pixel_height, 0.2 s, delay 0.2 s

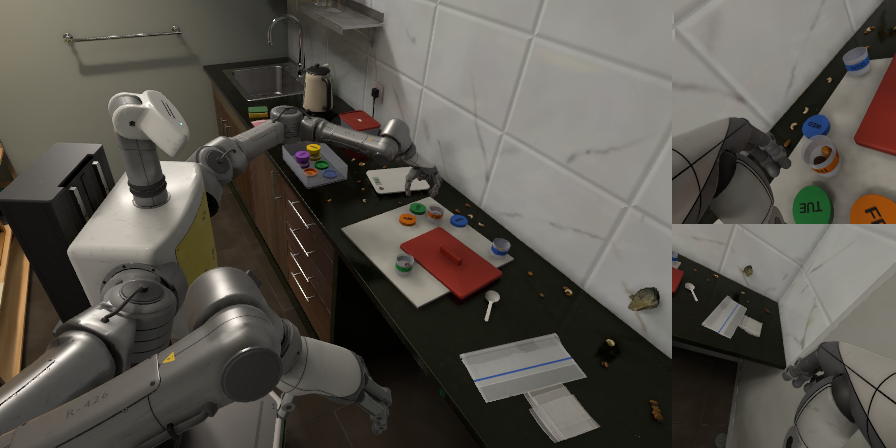R 13 540 297, 0 100 0, 100 0 0, 104, tips 9 -10 133, 25 112 135, 6 113 135, -11 113 131. L 313 774 1178, 1 100 0, -100 1 -9, 62, tips 12 -12 134, 26 -90 136, 6 -90 136, -11 -43 71. Base. Camera 855, 2 61 79, 100 -4 0

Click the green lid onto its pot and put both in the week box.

R328404316500500500500i500500500 L420193075500500499501t500501500i500500500m500500500r500500500 B500500500
